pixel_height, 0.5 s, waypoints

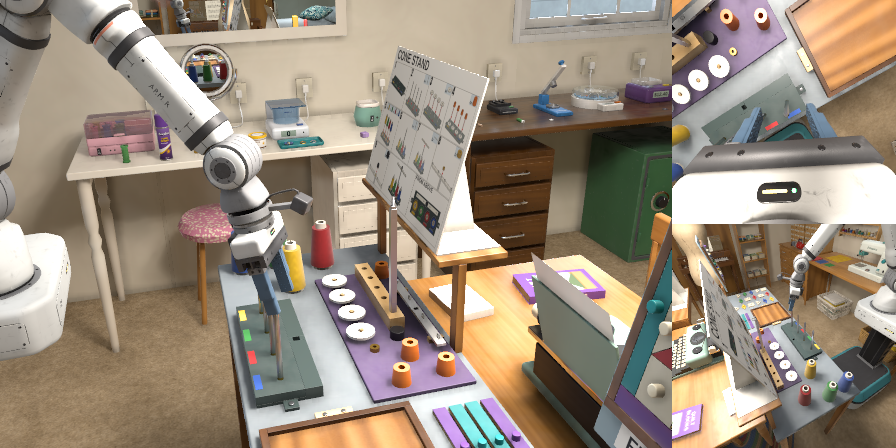R -105 492 888, 24 97 -4, -21 1 -98, 63. Camera 671, -1 39 92, 100 3 0

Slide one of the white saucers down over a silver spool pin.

R345302123524544539500
